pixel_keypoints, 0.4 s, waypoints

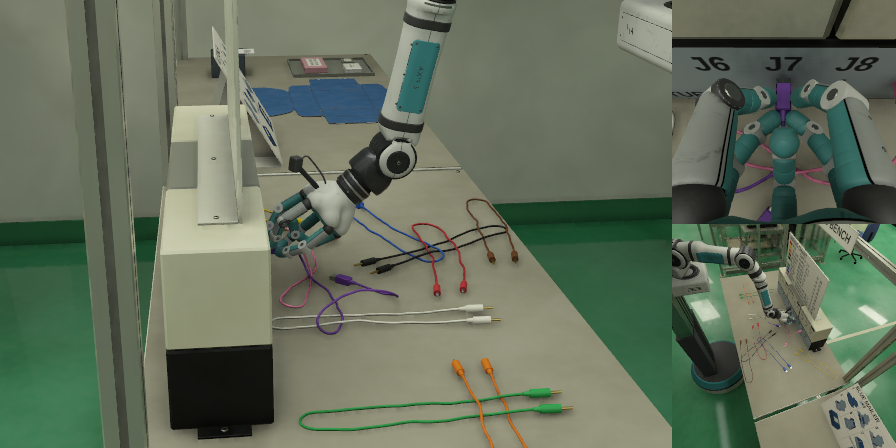R -96 40 1759, -76 63 13, 44 35 82, 20, tips 0 -25 147, 23 -8 147, 6 6 145, 13 -17 93, -9 -4 145. Base. Camera 716, 0 -94 -35

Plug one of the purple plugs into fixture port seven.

R491464498433524500444534497i500500500m491490492r500500500l511506493 B500500500
